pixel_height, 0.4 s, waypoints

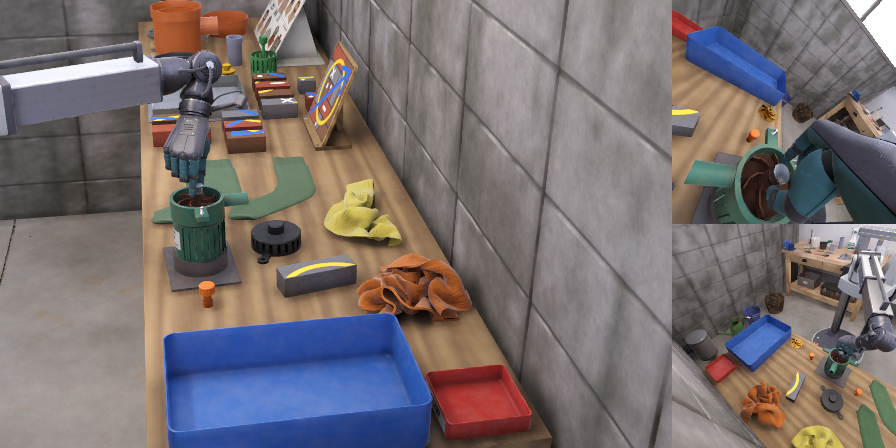R -268 803 1708, 0 100 0, -19 0 -98, 16, tips 15 23 122, 15 72 123, 6 36 87, -8 31 79, -18 32 71. Base. Camera 990, 1 46 89, 100 -1 0

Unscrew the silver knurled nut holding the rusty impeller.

R195185187501500501489t500508500i500492499m500500500r500500500l500501500 B500500500
